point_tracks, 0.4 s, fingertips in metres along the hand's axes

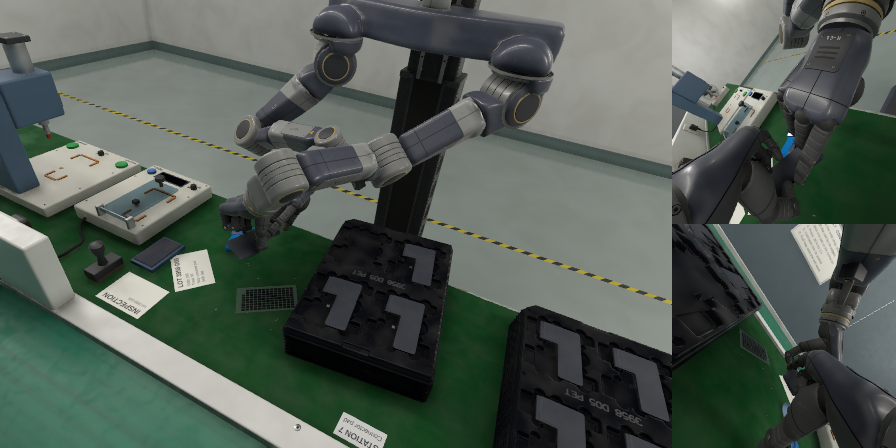R -125 15 823, -51 82 25, -21 16 -96, 72, tips 15 -12 123, 15 106 123, 6 44 74, -10 40 66, -22 39 59. L -173 33 775, -16 81 56, 62 52 -59, 19, tips 17 -23 107, 17 -69 108, 6 -45 63, -10 -43 56, -22 -41 51. Camera 563, 9 -80 -60
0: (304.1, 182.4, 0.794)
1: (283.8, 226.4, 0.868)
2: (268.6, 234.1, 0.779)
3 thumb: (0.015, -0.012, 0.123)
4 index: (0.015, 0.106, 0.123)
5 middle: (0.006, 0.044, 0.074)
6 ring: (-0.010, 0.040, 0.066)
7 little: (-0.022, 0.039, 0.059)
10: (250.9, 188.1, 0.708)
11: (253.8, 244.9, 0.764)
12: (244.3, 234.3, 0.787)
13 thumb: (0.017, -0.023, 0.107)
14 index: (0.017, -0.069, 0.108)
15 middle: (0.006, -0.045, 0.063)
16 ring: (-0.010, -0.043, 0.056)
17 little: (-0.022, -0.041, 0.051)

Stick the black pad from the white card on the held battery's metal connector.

0: (304.5, 182.5, 0.793)
1: (284.2, 226.4, 0.867)
2: (268.9, 234.3, 0.778)
4 index: (0.015, 0.105, 0.123)
5 middle: (0.006, 0.043, 0.074)
10: (250.8, 187.9, 0.708)
11: (251.9, 242.7, 0.768)
12: (246.0, 236.1, 0.782)
13 thumb: (0.017, -0.030, 0.104)
14 index: (0.018, -0.061, 0.105)
15 middle: (0.006, -0.045, 0.064)
